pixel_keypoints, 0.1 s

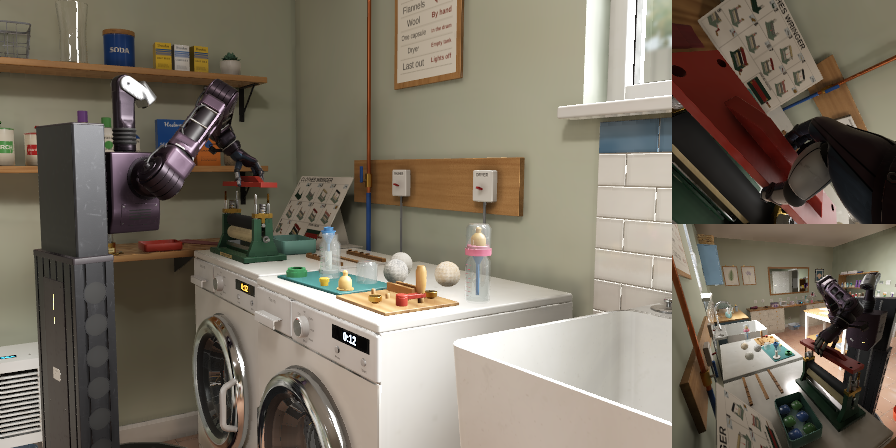R -296 -137 2102, 12 98 -14, 83 -2 56, 52, tips 12 7 105, 19 72 105, 4 72 105, -10 72 102, -23 66 92. Base. Camera 1157, 0 -100 -9

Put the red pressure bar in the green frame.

R406390500401441503418440498t504552478i499469493m501483497r500492499l500500500 B500500500
